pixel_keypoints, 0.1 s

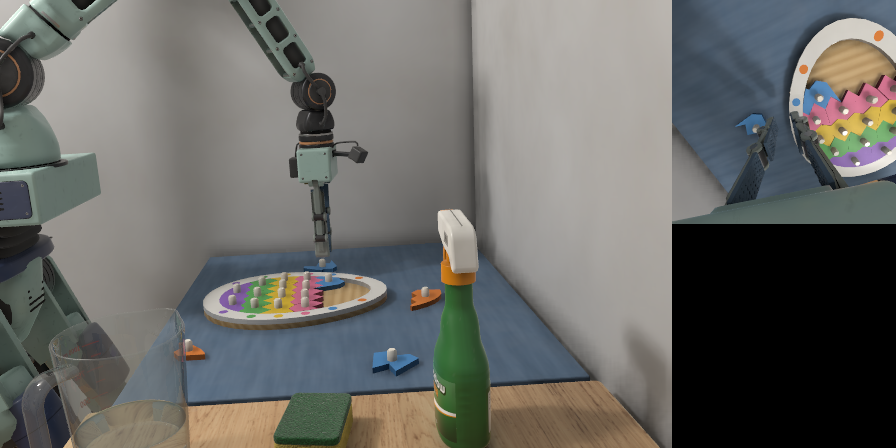R -24 36 1267, 6 98 21, -13 22 -97, 25. Base. Camera 373, -6 -98 -21

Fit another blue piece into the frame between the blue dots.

R481431534488518533482526535 B500500500
